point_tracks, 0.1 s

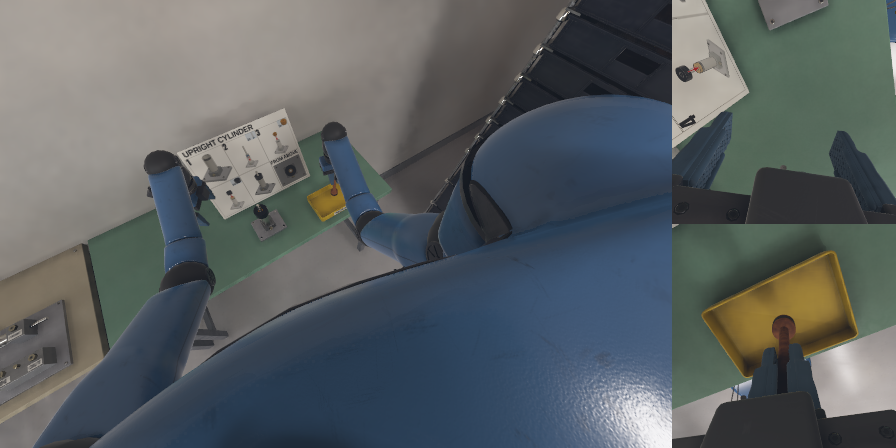R -7 -172 916, 0 44 90, 94 -30 15, 11. L -436 -49 796, 0 44 90, 4 90 -44, 94. Base. Camera 1750, 0 -44 -90
0: (333.0, 157.4, 0.808)
1: (329.3, 179.8, 0.913)
2: (336.9, 177.6, 0.918)
10: (185.6, 188.1, 0.688)
11: (202.2, 223.7, 0.770)
12: (209.3, 194.5, 0.821)
base: (0.000, 0.000, 0.000)

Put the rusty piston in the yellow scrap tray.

0: (333.0, 162.9, 0.832)
1: (330.8, 183.7, 0.938)
2: (335.5, 182.3, 0.941)
10: (185.7, 188.1, 0.688)
11: (202.3, 223.7, 0.771)
12: (209.3, 194.5, 0.821)
